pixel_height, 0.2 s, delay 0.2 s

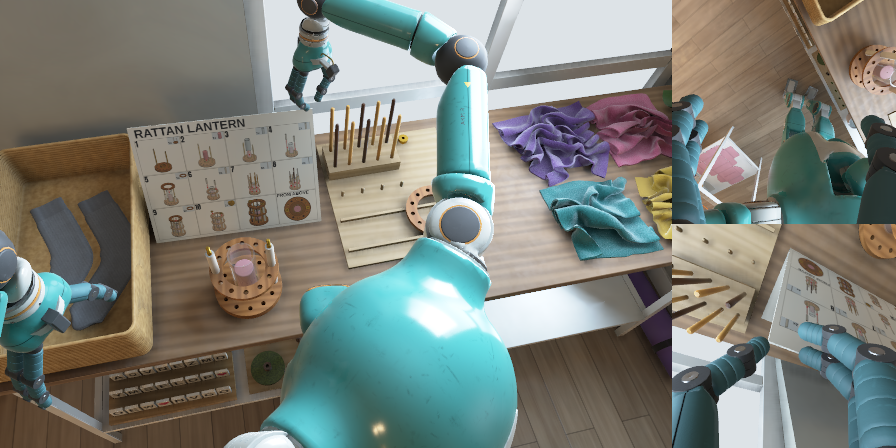R -27 848 844, -4 99 -13, -78 -12 -61, 24, tips 0 -21 145, 12 20 147, -12 20 146. L -317 666 219, 0 100 1, 39 -1 92, 126, tips 0 75 145, 12 -74 147, -12 -74 147. Base. Camera 1162, 3 85 52, 100 -4 0

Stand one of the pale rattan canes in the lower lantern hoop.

R329086282498502500499t500501500i500500500m500500500 L072342496 B500500500
